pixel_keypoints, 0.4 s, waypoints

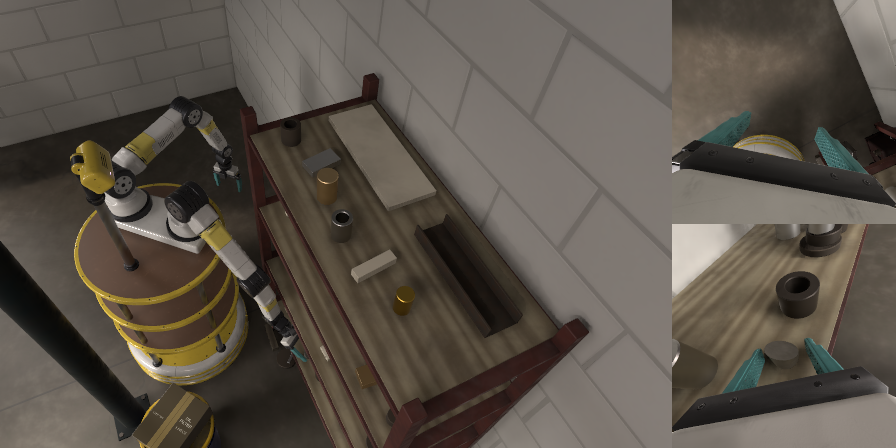R -129 600 2354, 59 72 37, -50 68 -54, 70. L -548 -196 2585, -4 60 80, 94 29 -17, 110. Camera 2265, 4 -60 -80

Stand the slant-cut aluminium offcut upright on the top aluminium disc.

R457666500478679501468702501 L390418500405447500382437500
